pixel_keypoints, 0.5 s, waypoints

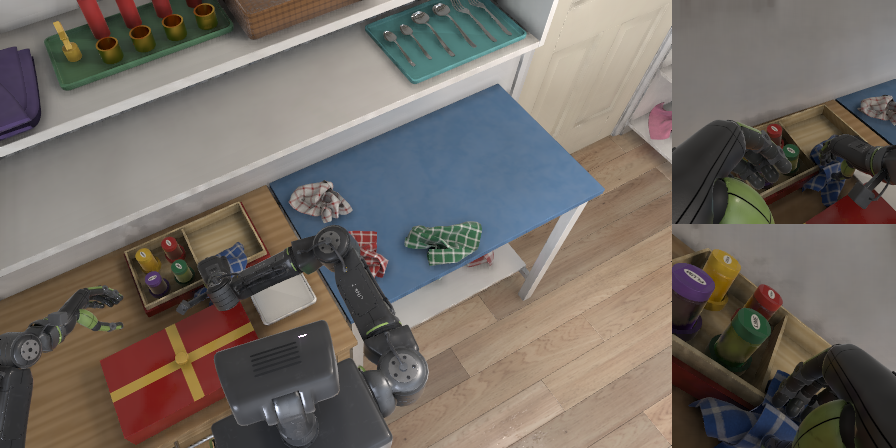R -337 156 1516, -6 37 93, -45 -84 31, 24, tips 15 28 125, 21 68 126, 4 67 125, -12 67 122, -27 68 109. L -483 193 1216, 65 26 71, 26 81 -53, 50, tips 15 -14 124, 21 -79 125, 3 -79 125, -12 -80 122, -28 -82 109. Base. Camera 2206, -4 -54 -84

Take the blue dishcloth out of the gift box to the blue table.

R370565501379591503376578499t500509500i500487499m500490500r500491500l500490500 L227615500282652499281606501t500500500i500500500m500500499r500500500l500500500 B500500500
